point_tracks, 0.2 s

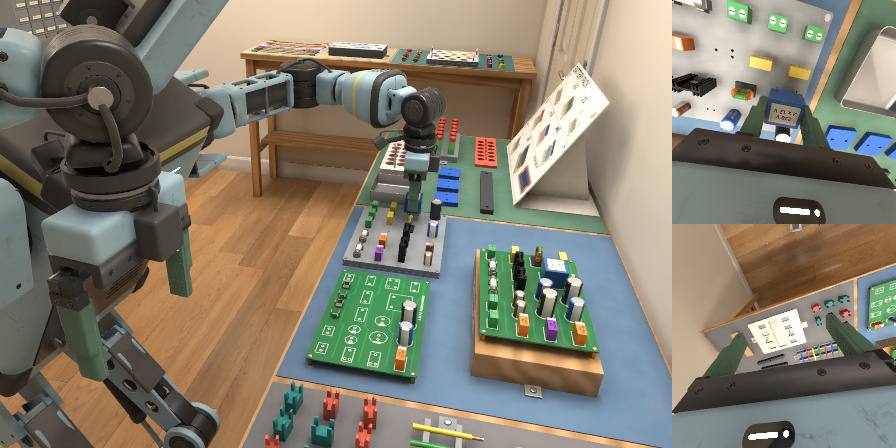R -171 84 482, -2 88 47, 33 -44 83, 110. L 171 -51 1200, -2 88 47, 23 -46 86, 44. Base. Camera 1423, 2 -88 -47
0: (117.0, 195.0, 0.425)
1: (87.5, 367.4, 0.428)
2: (182.0, 279.8, 0.536)
10: (418.3, 147.9, 1.143)
11: (414.6, 193.7, 1.227)
12: (411.5, 206.0, 1.172)
base: (0.000, 0.000, 0.000)

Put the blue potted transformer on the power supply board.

0: (116.7, 195.2, 0.425)
1: (87.3, 367.7, 0.427)
2: (181.9, 279.9, 0.536)
10: (419.1, 135.8, 1.110)
11: (415.0, 184.3, 1.192)
12: (412.1, 195.3, 1.142)
